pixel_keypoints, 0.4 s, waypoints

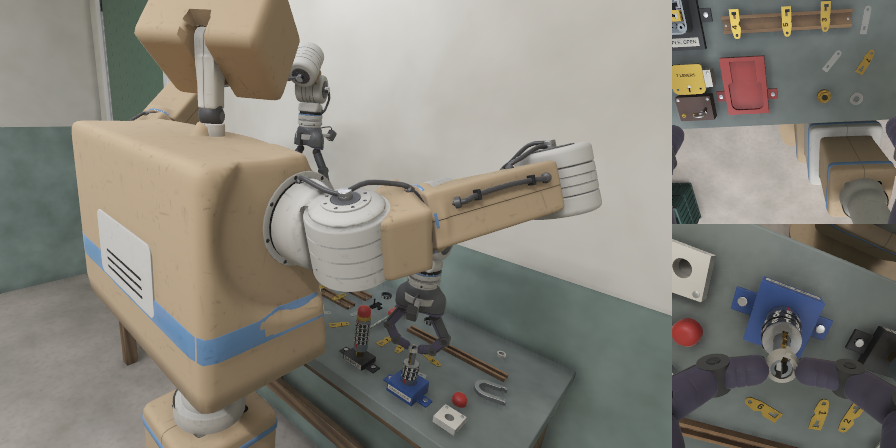R 149 247 791, -7 94 32, -90 -20 39, 14, tips 0 -17 129, 0 14 130. L -76 -103 1049, -8 95 32, 71 27 -65, 126, tips 0 75 146, 0 -74 147. Base. Camera 569, 7 -95 -32

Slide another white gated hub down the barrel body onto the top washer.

R581625511579706514569701507t500504498i500495498 L472370500 B500500500
